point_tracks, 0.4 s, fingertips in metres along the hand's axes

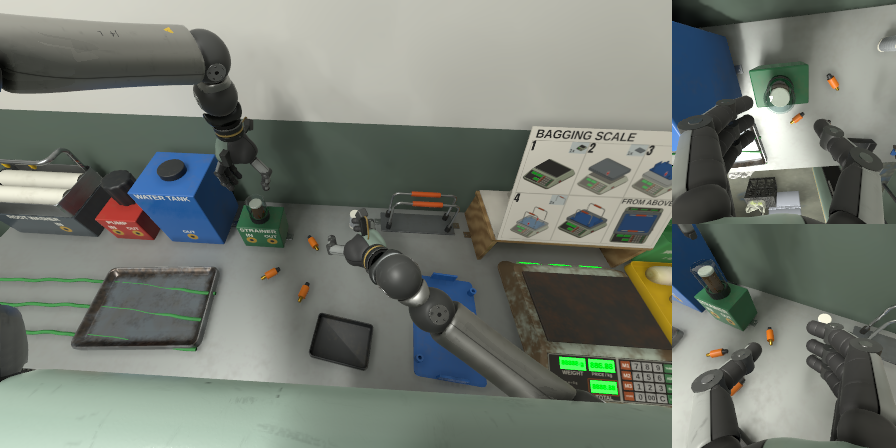R 25 26 665, -36 -28 89, 90 -35 25, 52, tips 0 -36 145, 23 34 146, 0 34 146, -23 34 146. L -225 -108 690, 0 59 81, 97 19 -14, 70, tips 0 45 145, 23 -43 147, 0 -43 147, -23 -43 147. Base. Head 3 54. Camera 1515, 0 -59 -81
0: (366.9, 251.2, 0.557)
1: (331.8, 238.6, 0.656)
2: (357.4, 228.4, 0.674)
3 thumb: (0.000, -0.036, 0.145)
4 index: (0.023, 0.034, 0.146)
5 middle: (0.000, 0.034, 0.146)
6 ring: (-0.023, 0.034, 0.146)
10: (234.0, 143.2, 0.593)
11: (264.4, 184.5, 0.683)
12: (232.7, 178.7, 0.696)
13 thumb: (0.000, 0.045, 0.145)
14 index: (0.023, -0.043, 0.147)
15 middle: (0.000, -0.043, 0.147)
16 ring: (-0.023, -0.043, 0.147)
base: (0.000, 0.000, 0.000)
head: (0.053, 0.942)

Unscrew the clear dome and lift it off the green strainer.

0: (366.9, 251.1, 0.558)
1: (331.8, 238.7, 0.656)
2: (357.6, 228.3, 0.674)
6 ring: (-0.023, 0.034, 0.147)
10: (235.4, 148.0, 0.605)
11: (264.1, 188.9, 0.694)
12: (235.0, 181.2, 0.711)
13 thumb: (0.000, 0.044, 0.145)
15 middle: (0.000, -0.042, 0.147)
16 ring: (-0.023, -0.042, 0.147)
